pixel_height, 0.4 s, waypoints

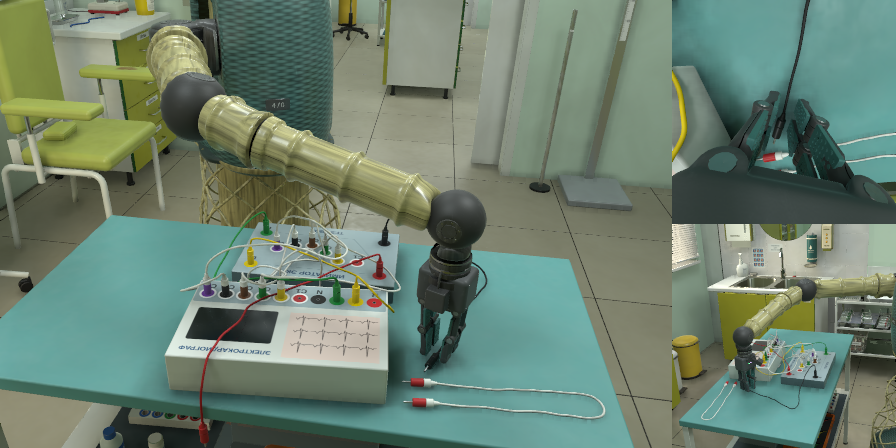R 182 636 761, 0 100 0, 84 0 -54, 22. Camera 664, 1 48 88, 100 -2 0

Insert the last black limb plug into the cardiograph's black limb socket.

R438347016500500500500
